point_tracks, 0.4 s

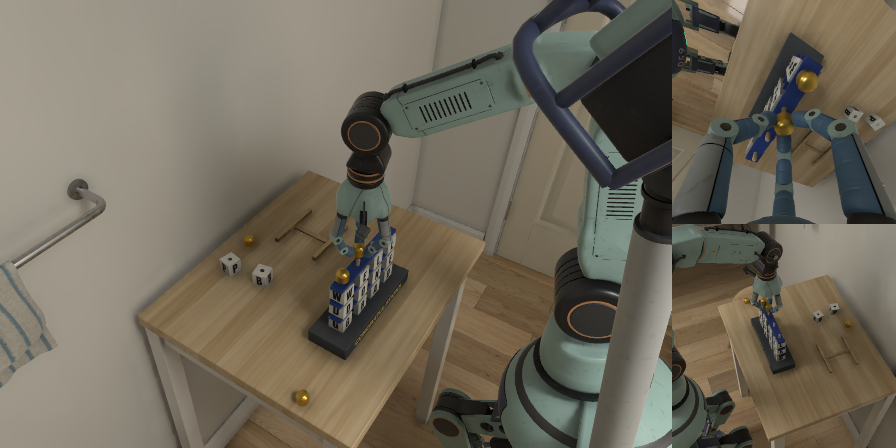R 42 40 997, -4 75 66, -84 -38 39, 19, tips 0 -18 146, 16 9 146, -15 9 147. Base. Camera 880, 3 -75 -66
0: (363.1, 192.1, 0.918)
1: (368.0, 249.8, 0.989)
2: (349.0, 240.9, 1.004)
3: (0.000, -0.018, 0.146)
4: (0.016, 0.009, 0.146)
5: (-0.015, 0.009, 0.147)
base: (0.000, 0.000, 0.000)

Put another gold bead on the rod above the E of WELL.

0: (361.7, 195.1, 0.921)
1: (364.1, 250.7, 0.996)
2: (352.1, 245.3, 1.005)
3: (0.000, -0.014, 0.145)
4: (0.010, 0.006, 0.144)
5: (-0.009, 0.005, 0.144)
